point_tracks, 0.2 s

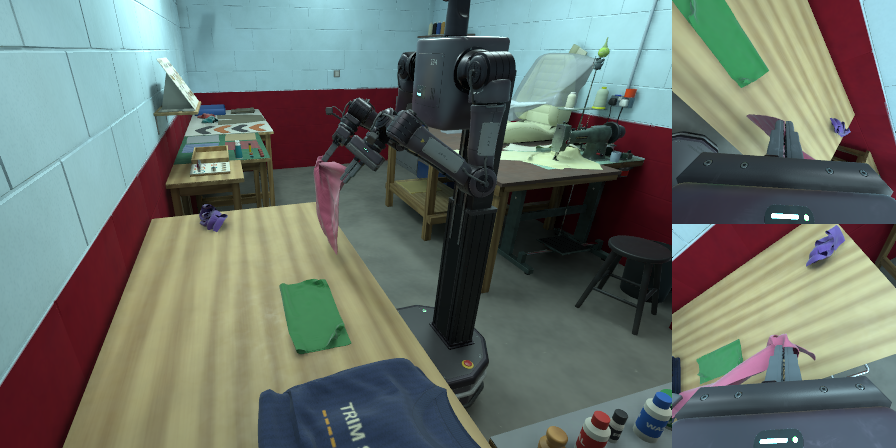R -38 -234 1337, -58 80 11, 0 -14 99, 2. L 28 -139 1135, -62 74 24, -73 -67 17, 2. Base. Camera 1463, 0 -91 -42
0: (344.1, 129.9, 1.324)
1: (324.4, 157.6, 1.326)
2: (324.5, 157.8, 1.348)
10: (369.8, 146.2, 1.106)
11: (341.7, 175.1, 1.137)
12: (347.0, 179.7, 1.133)
base: (0.000, 0.000, 0.000)

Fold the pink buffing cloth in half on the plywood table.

0: (348.6, 132.4, 1.330)
1: (329.8, 160.6, 1.336)
2: (330.0, 160.8, 1.357)
10: (375.1, 149.1, 1.113)
11: (348.3, 178.8, 1.146)
12: (353.2, 182.9, 1.143)
